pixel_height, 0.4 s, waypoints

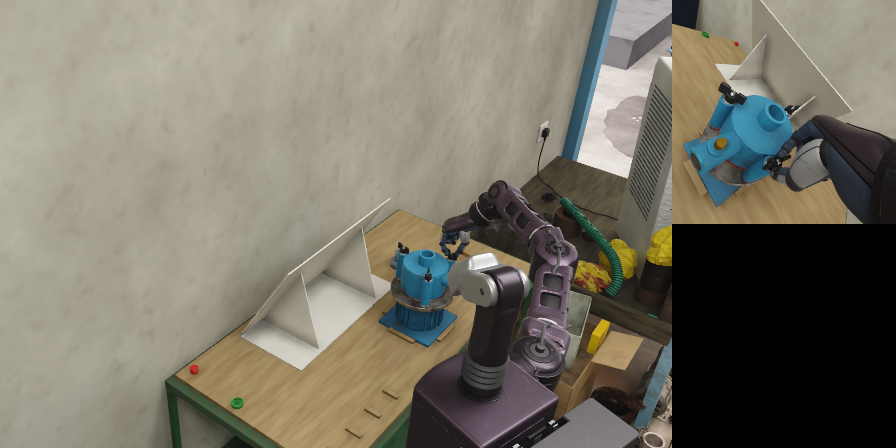R 333 1025 1472, 0 100 0, -95 0 30, 3, tips 11 28 104, 14 50 105, 5 37 57, -8 34 51, -17 33 47. Base. Camera 1238, 2 54 84, 100 -5 0

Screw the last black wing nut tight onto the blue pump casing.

R451252213500543500497t504513496i500490496m500500496r500500497l500501497 B500500500
